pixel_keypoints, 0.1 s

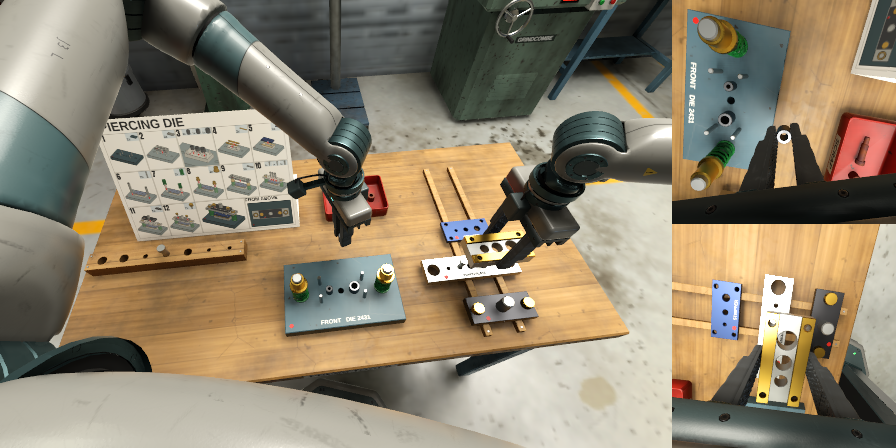R 319 48 604, 0 56 83, 12 82 -56, 58. L 15 27 684, 1 55 83, -44 -75 50, 19. Base. Head 12 56. Camera 690, 0 -56 -83

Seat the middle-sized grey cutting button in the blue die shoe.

R692479494654512491668557500 L505509442504548445506560456 B500500500
